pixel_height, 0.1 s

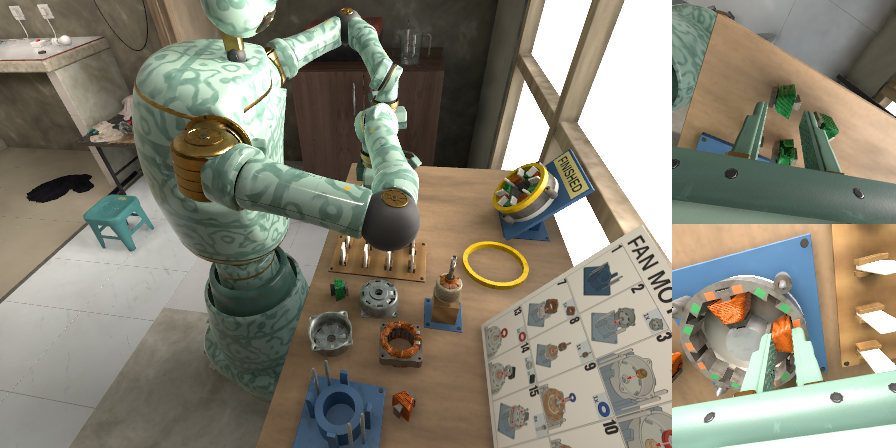R 62 538 702, 0 100 0, -21 0 -98, 18. L 105 519 938, 0 100 0, 100 0 7, 34. Base. Camera 593, -5 64 76, 100 7 0

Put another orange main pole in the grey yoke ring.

R376204054500500500515 L384149073 B500500500
